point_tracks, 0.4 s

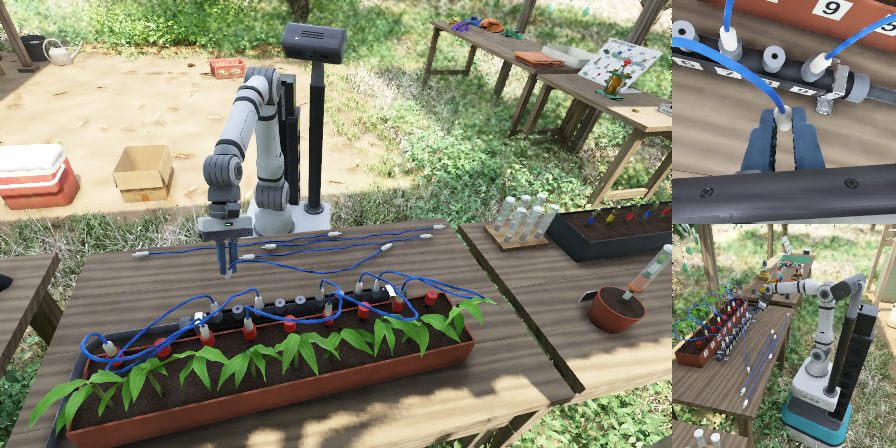R -251 103 802, 0 99 15, -83 8 -54, 12. Base. Camera 726, 6 -77 -64
0: (224.4, 216.0, 0.785)
1: (233.9, 266.1, 0.811)
2: (220.0, 268.2, 0.794)
base: (0.000, 0.000, 0.000)

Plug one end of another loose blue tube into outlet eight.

0: (226.6, 217.4, 0.781)
1: (235.2, 269.8, 0.783)
2: (225.8, 270.8, 0.777)
